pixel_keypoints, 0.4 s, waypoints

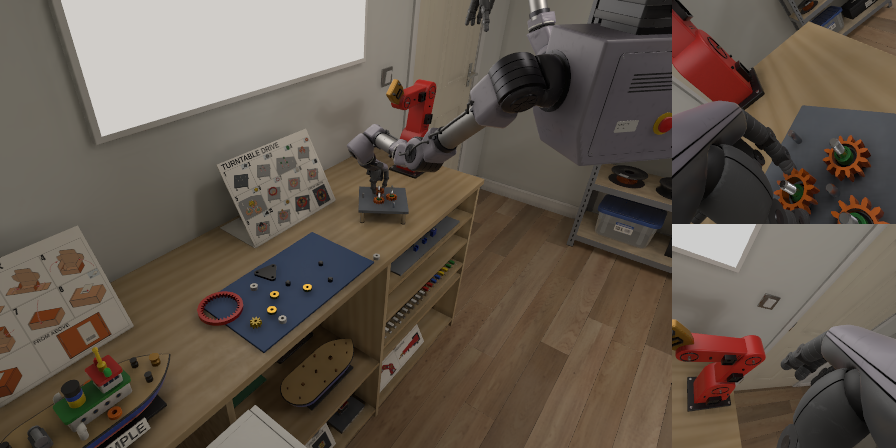R 461 -648 1451, 0 84 54, -18 -54 82, 96, tips 15 -12 123, 26 105 124, 5 106 125, -16 106 122, -40 102 103. L 160 -135 1686, 0 84 55, -63 42 -65, 18, tips 16 -22 124, 22 -67 126, 5 -45 63, -12 -43 55, -28 -40 51. Base. Camera 891, 0 -84 -54

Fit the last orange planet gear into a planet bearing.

R647143500 L543404502539449505543446499t503485497i499515496m500500500r500500500l500500500 B500500500
